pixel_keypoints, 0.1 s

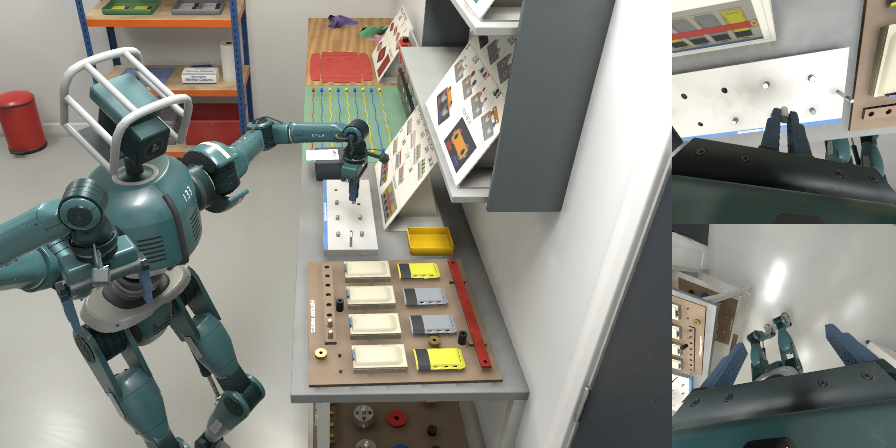R -373 143 1015, 0 83 56, -80 33 -49, 110. L 54 -87 1836, -2 83 56, -34 52 -78, 11. Base. Camera 1094, 1 -83 -56

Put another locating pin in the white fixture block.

R262540500 L521393526519447528520442524 B500500500
